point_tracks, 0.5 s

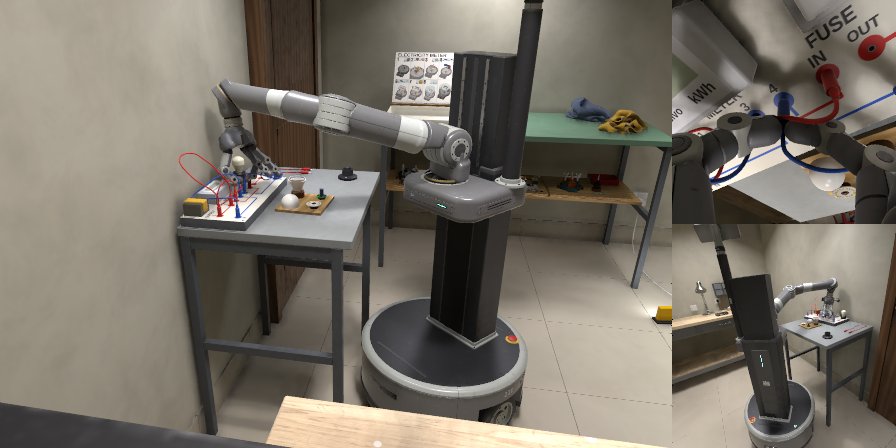R -299 -137 1671, 13 96 23, 78 -24 57, 2, tips 0 -14 159, 30 113 166, 0 11 161, -30 115 165. Base. Camera 1396, -1 -92 -39
0: (236.2, 143.8, 1.643)
1: (239.8, 181.4, 1.665)
2: (245.6, 180.1, 1.677)
3: (0.000, -0.014, 0.159)
4: (0.030, 0.113, 0.166)
5: (0.000, 0.011, 0.161)
6: (-0.030, 0.115, 0.165)
base: (0.000, 0.000, 0.000)

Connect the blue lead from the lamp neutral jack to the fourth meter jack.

0: (236.6, 147.9, 1.649)
1: (240.4, 185.3, 1.671)
2: (245.9, 184.0, 1.682)
3: (0.000, 0.006, 0.145)
4: (0.030, 0.105, 0.172)
5: (0.000, -0.020, 0.138)
6: (-0.030, 0.101, 0.174)
